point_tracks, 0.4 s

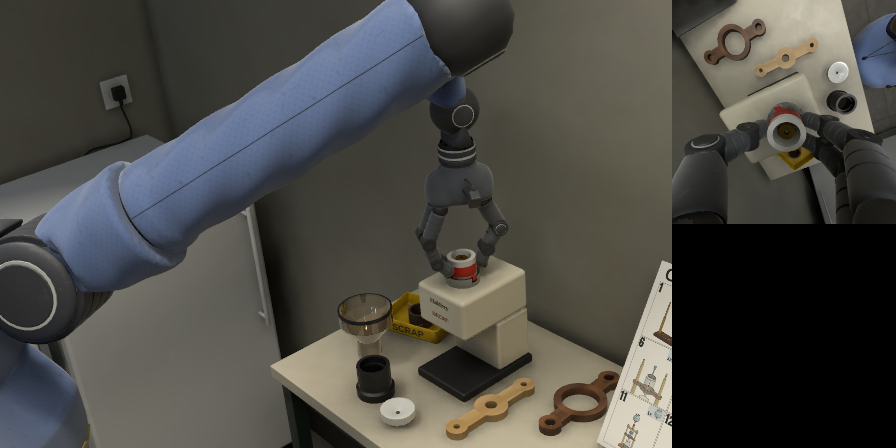R 212 57 1574, 11 89 44, -98 17 -9, 39, tips 0 -30 176, 15 31 178, -15 31 178. Camera 1008, -12 -89 -45
0: (458.4, 192.2, 1.521)
1: (479.4, 254.3, 1.577)
2: (445.3, 260.3, 1.572)
3: (0.000, -0.030, 0.176)
4: (0.015, 0.031, 0.178)
5: (-0.015, 0.031, 0.178)

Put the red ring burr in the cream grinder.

0: (458.7, 194.3, 1.523)
1: (475.4, 257.0, 1.578)
2: (449.8, 261.5, 1.574)
3: (0.000, -0.020, 0.174)
4: (0.015, 0.023, 0.176)
5: (-0.015, 0.024, 0.176)
